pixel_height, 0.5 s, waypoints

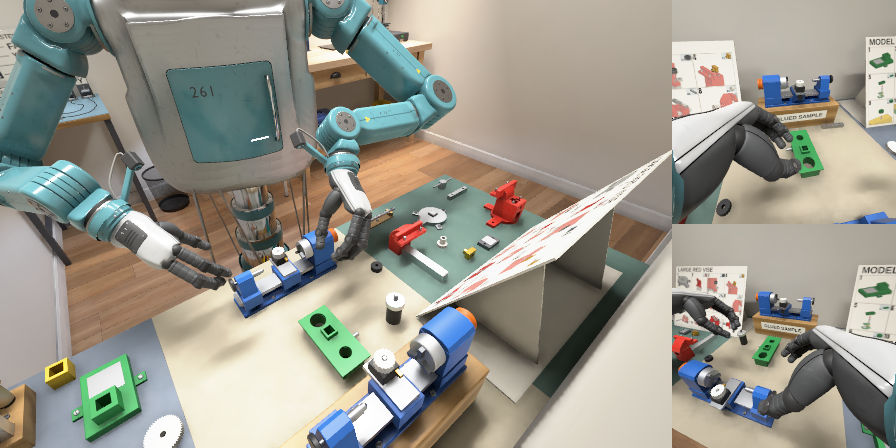R -217 356 380, 54 74 39, 59 -1 -81, 75, tips 15 2 125, 21 92 126, 4 92 125. L -21 361 407, -44 77 -46, -73 0 68, 27, tips 15 -25 124, 24 -68 125, 7 -68 125. Base. Camera 503, -2 61 80, 100 3 0

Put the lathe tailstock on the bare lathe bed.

R205250167500500500501t500500500i500500500m500501500 L329247142500500500499t500500501i501500501m500501500 B500500500
